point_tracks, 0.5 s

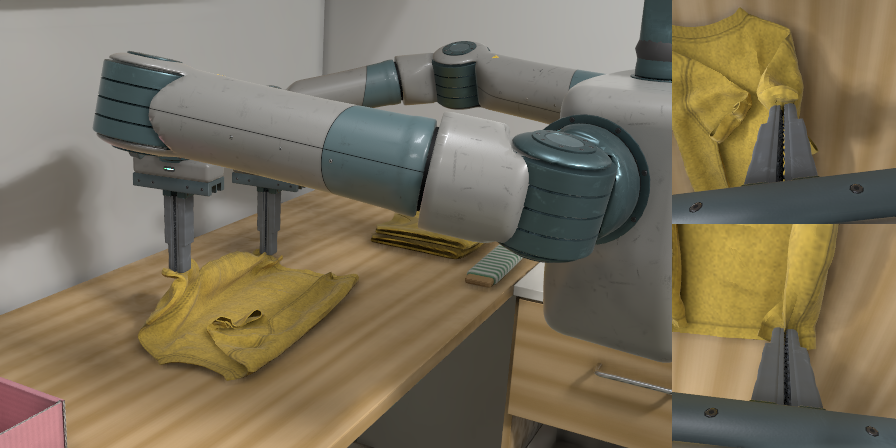R -124 43 1651, -4 96 29, -92 -15 36, 2. L -238 59 1364, -3 96 29, -92 -14 35, 3. Base. Camera 1372, 4 -96 -29
0: (268.5, 183.0, 1.616)
1: (272.8, 247.1, 1.647)
2: (262.1, 245.2, 1.655)
10: (177.5, 185.4, 1.329)
11: (172.3, 260.6, 1.368)
12: (185.4, 262.9, 1.360)
base: (0.000, 0.000, 0.000)

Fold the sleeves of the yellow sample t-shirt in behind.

0: (267.8, 182.8, 1.617)
1: (273.0, 247.0, 1.647)
2: (260.6, 244.9, 1.656)
10: (176.9, 185.4, 1.330)
11: (172.5, 260.6, 1.368)
12: (183.8, 262.7, 1.361)
